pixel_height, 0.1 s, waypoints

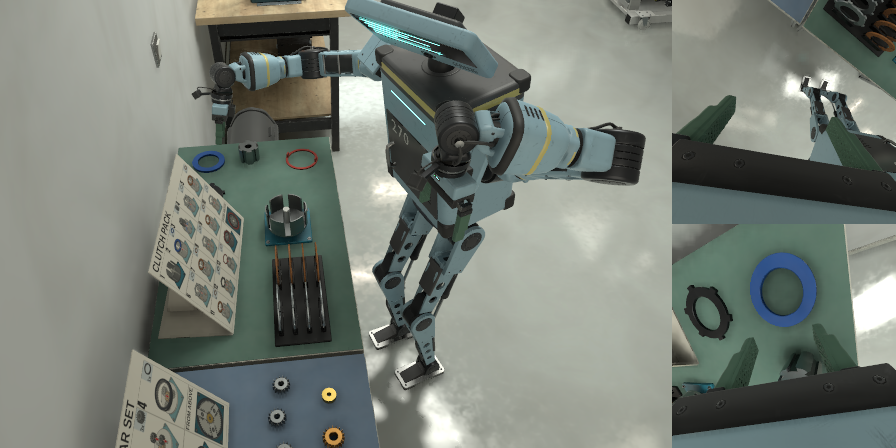R -402 1129 1516, -14 94 -31, -7 30 95, 67. L 198 771 777, 0 100 0, -43 0 90, 110. Base. Camera 1217, -1 71 70, 100 1 0

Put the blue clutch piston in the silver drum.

R212143068522497491473 L440214446500500500500 B500500500
